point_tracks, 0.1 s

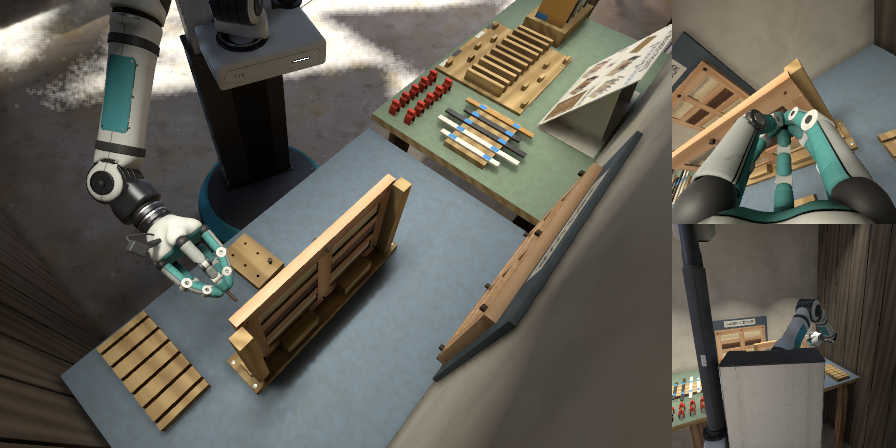R -199 106 676, 71 70 1, -31 30 90, 6, tips 0 -9 146, 10 -3 147, 8 9 146, -7 10 147, -9 -4 147. Base. Camera 934, 5 -53 -85
0: (170.1, 235.7, 0.675)
1: (220.2, 283.1, 0.664)
2: (219.5, 285.6, 0.688)
3: (0.000, -0.009, 0.146)
4: (0.010, -0.003, 0.147)
5: (0.008, 0.009, 0.146)
6: (-0.007, 0.010, 0.147)
7: (-0.009, -0.004, 0.147)
base: (0.000, 0.000, 0.000)

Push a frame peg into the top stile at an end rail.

0: (170.3, 239.9, 0.676)
1: (217.3, 289.4, 0.659)
2: (217.4, 291.5, 0.677)
3: (0.001, 0.006, 0.137)
4: (-0.006, 0.002, 0.137)
5: (-0.008, -0.009, 0.130)
6: (0.006, -0.007, 0.133)
7: (0.016, 0.006, 0.128)
